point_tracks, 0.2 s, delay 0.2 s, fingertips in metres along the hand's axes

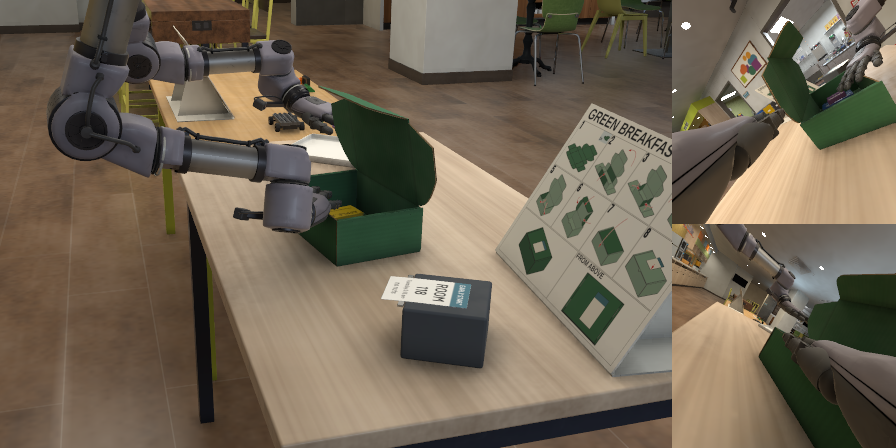R -71 24 1432, -3 65 76, 23 -73 64, 30, tips 56 104 74, 30 144 96, 5 154 102, -20 145 98, -44 120 88. L -13 -149 1709, 30 95 8, -70 16 70, 29, tips 56 -104 74, 30 -143 97, 5 -154 102, -20 -145 97, -44 -122 85. Base. Camera 1345, 1 -94 -35
0: (295.5, 190.9, 1.341)
1: (292.0, 246.9, 1.416)
2: (299.3, 226.3, 1.448)
3 thumb: (0.056, 0.104, 0.074)
4 index: (0.030, 0.144, 0.096)
5 middle: (0.005, 0.154, 0.102)
6 ring: (-0.020, 0.145, 0.098)
7 little: (-0.044, 0.120, 0.088)
10: (312.1, 99.4, 1.700)
11: (321.0, 155.8, 1.726)
12: (337.0, 150.7, 1.692)
13 thumb: (0.056, -0.104, 0.074)
14 index: (0.030, -0.143, 0.097)
15 middle: (0.005, -0.154, 0.102)
16 ring: (-0.020, -0.145, 0.097)
17 little: (-0.044, -0.122, 0.085)
base: (0.000, 0.000, 0.000)

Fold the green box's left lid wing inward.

0: (295.8, 198.8, 1.344)
1: (287.7, 252.9, 1.420)
2: (295.5, 232.9, 1.451)
4 index: (0.030, 0.143, 0.095)
5 middle: (0.005, 0.153, 0.103)
6 ring: (-0.020, 0.144, 0.098)
7 little: (-0.044, 0.122, 0.085)
10: (298.7, 102.3, 1.680)
11: (307.4, 159.5, 1.707)
12: (324.0, 154.3, 1.674)
14 index: (0.030, -0.142, 0.097)
15 middle: (0.005, -0.153, 0.102)
